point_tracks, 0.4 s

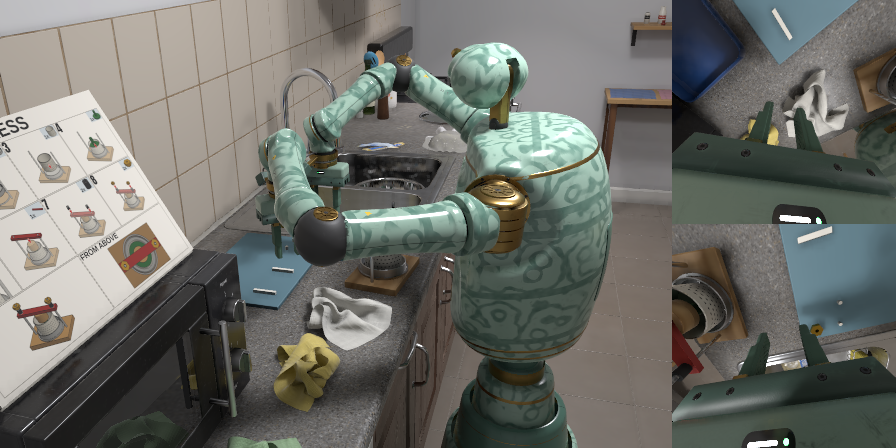R -24 -32 1596, 4 92 38, -94 -9 32, 42. L -98 53 1333, 3 92 39, 93 -17 34, 30. Base. Camera 726, -4 -92 -39
0: (323.0, 163.1, 1.550)
1: (337.3, 210.9, 1.586)
2: (313.5, 208.7, 1.606)
10: (283.9, 194.0, 1.286)
11: (298.6, 246.6, 1.341)
12: (275.6, 251.0, 1.324)
base: (0.000, 0.000, 0.000)

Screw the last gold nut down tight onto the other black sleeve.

0: (315.9, 171.5, 1.602)
1: (328.2, 218.9, 1.631)
2: (308.9, 214.1, 1.666)
10: (283.8, 194.1, 1.286)
11: (298.5, 246.6, 1.341)
12: (275.5, 251.1, 1.324)
